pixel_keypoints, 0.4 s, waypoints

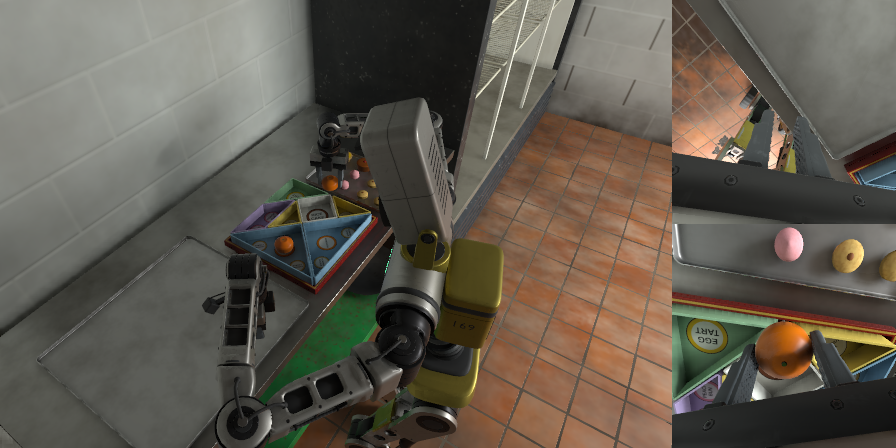R -19 -134 1457, 2 70 71, 98 13 -15, 53. L -175 237 1042, 2 71 70, -14 -70 70, 22. Base. Camera 1031, -1 -71 -70

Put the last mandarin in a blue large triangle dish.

R488444412479489417499493417 L415607500 B500500500
